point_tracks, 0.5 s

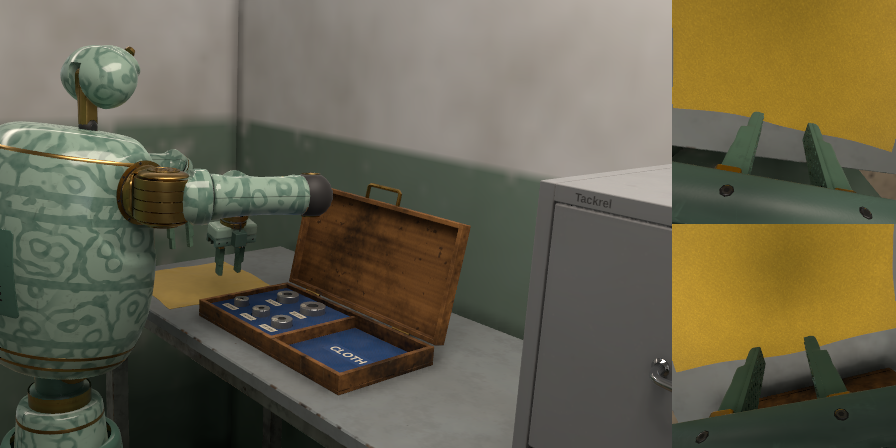R -263 108 1931, -15 92 37, 80 -11 58, 39. L -418 53 2135, 6 99 9, -81 10 -58, 40. Base. Camera 1474, 5 -97 -23
0: (232.1, 222.4, 1.886)
1: (216.5, 269.1, 1.914)
2: (238.0, 265.7, 1.949)
10: (176.7, 198.3, 2.124)
11: (169.9, 243.9, 2.118)
12: (190.3, 241.3, 2.152)
base: (0.000, 0.000, 0.000)

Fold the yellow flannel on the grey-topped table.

0: (229.2, 240.9, 1.890)
1: (213.6, 287.3, 1.918)
2: (235.1, 283.5, 1.953)
10: (174.2, 215.2, 2.127)
11: (167.3, 260.7, 2.121)
12: (187.8, 257.8, 2.156)
